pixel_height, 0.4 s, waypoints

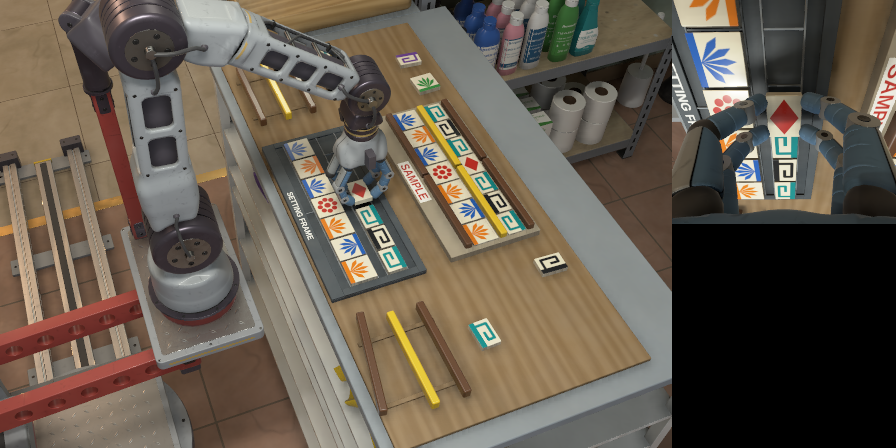R 46 1114 1018, 0 100 0, 93 0 37, 31, tips 18 -23 146, 18 24 146, -18 24 146, -18 -24 146. Base. Camera 1165, 0 77 64, 100 0 0

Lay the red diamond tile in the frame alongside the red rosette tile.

R358192039500502500485t500510497i500486496m500487496r500512496 B500500500
